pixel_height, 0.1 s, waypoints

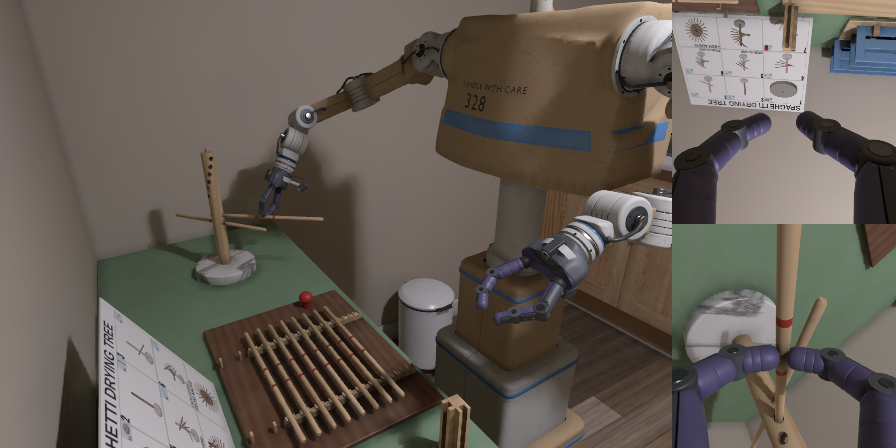R -233 469 1170, -42 83 -37, -16 -47 -87, 4, tips 0 -11 130, 0 9 131. L 206 370 528, -84 44 -33, 41 11 -91, 18, tips 0 17 146, 0 -17 146. Base. Camera 654, -2 39 92, 100 5 0

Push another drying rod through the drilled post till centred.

R259216186500500500496t500503498i500496498 L492308284499500501501t500500500i500500500 B500500500
